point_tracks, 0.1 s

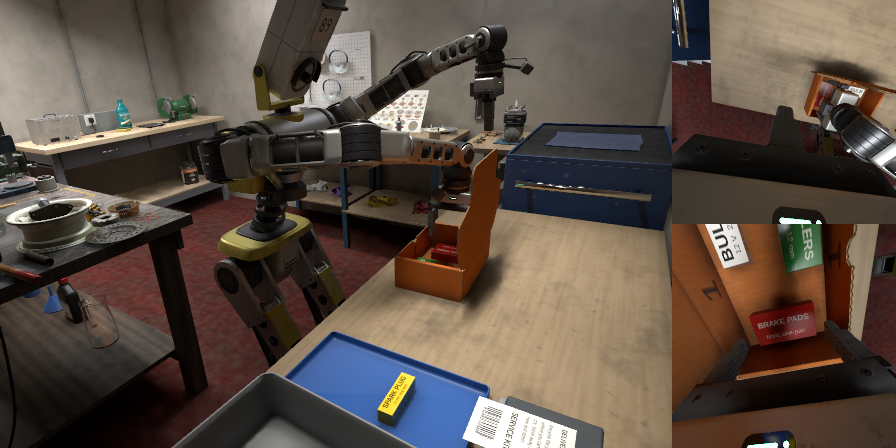R 303 28 1056, 7 93 37, -84 -15 52, 107. L 397 -254 1072, 11 93 34, -55 34 -77, 0. Base. Camera 508, -6 -93 -37
0: (455.2, 189.1, 1.011)
1: (478.7, 238.0, 1.023)
2: (429.4, 230.1, 1.089)
10: (488.6, 76.4, 1.031)
11: (486.9, 125.7, 1.064)
12: (488.9, 124.5, 1.080)
base: (0.000, 0.000, 0.000)

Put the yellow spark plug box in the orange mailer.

0: (454.4, 173.5, 0.984)
1: (478.3, 224.1, 0.995)
2: (427.8, 216.7, 1.061)
10: (488.7, 76.5, 1.031)
11: (486.9, 125.8, 1.064)
12: (488.9, 124.6, 1.080)
